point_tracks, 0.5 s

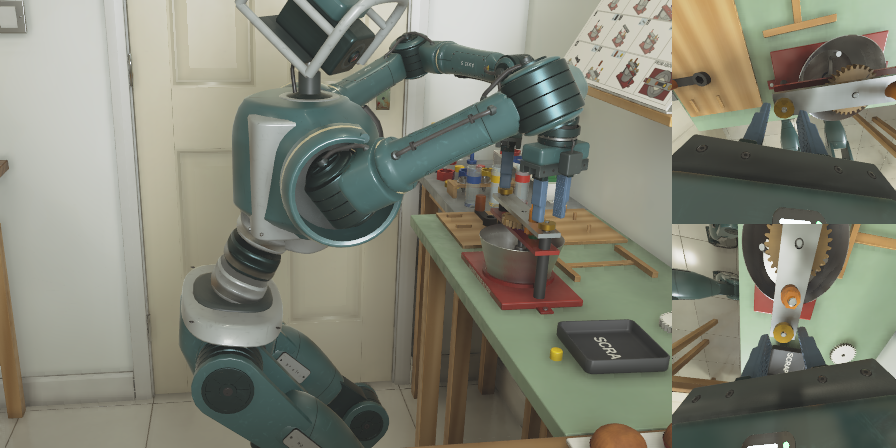R 363 -20 1311, -2 94 33, 86 -15 48, 38. L 333 -89 1508, -2 94 33, -25 31 -92, 38. Base. Camera 579, 1 -94 -33
0: (555.8, 142.5, 1.270)
1: (535.2, 213.8, 1.297)
2: (560.2, 208.8, 1.324)
10: (510.4, 116.9, 1.468)
11: (504.1, 181.4, 1.481)
12: (505.6, 173.8, 1.534)
base: (0.000, 0.000, 0.000)

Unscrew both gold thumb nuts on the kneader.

0: (554.2, 152.8, 1.277)
1: (542.0, 221.9, 1.312)
2: (550.5, 220.1, 1.322)
10: (509.7, 125.0, 1.474)
11: (504.0, 186.6, 1.504)
12: (504.5, 183.9, 1.522)
